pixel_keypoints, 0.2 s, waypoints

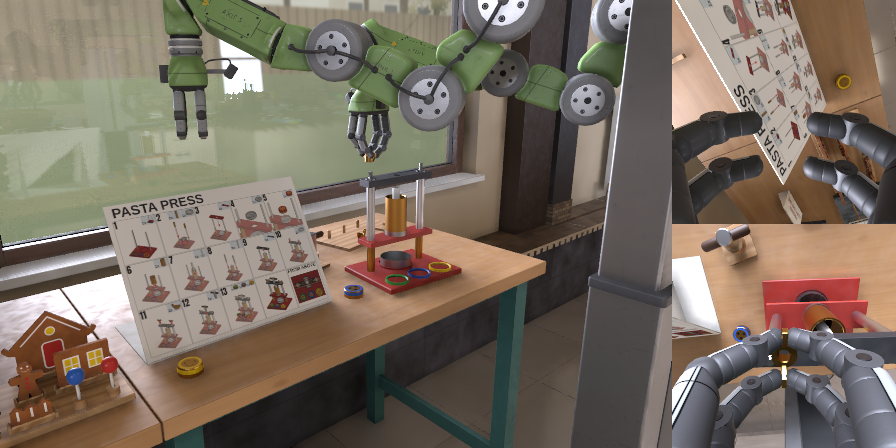R 80 -174 1282, 2 96 29, 83 -17 52, 0, tips 19 -6 146, 18 8 146, -18 7 146, -18 -8 146. L -269 -160 1005, 1 96 27, 24 26 -94, 29, tips 19 23 131, 18 -23 131, -18 -23 131, -18 23 130. Base. Camera 509, -2 -96 -28

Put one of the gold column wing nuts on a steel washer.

R532318482530395481535394482t500520488i500469481m500471481r500529482 L352274499357374497358370502i500500500m500501500r500500500 B500500500
